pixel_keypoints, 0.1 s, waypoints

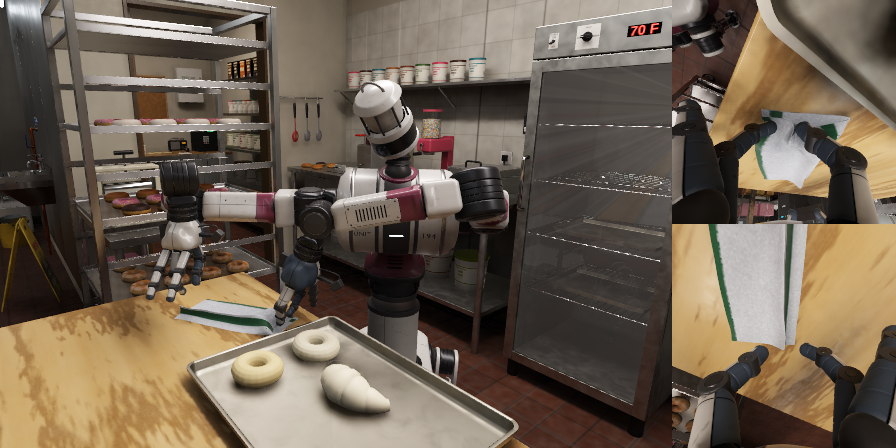R -327 131 986, 0 97 24, -24 24 -94, 36, tips 0 -27 145, 23 102 129, 0 26 147, -23 102 129. L -110 200 979, -32 90 30, -37 17 -91, 21, tips 0 23 144, 23 -94 136, 0 -16 145, -23 -95 136. Camera 1350, 0 -97 -24

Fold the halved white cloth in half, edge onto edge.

R348509501359581498347592504t500500500i500500500m500500500r500500500 L465566496443642489454630500t500504501i500492493m500490502r500495495
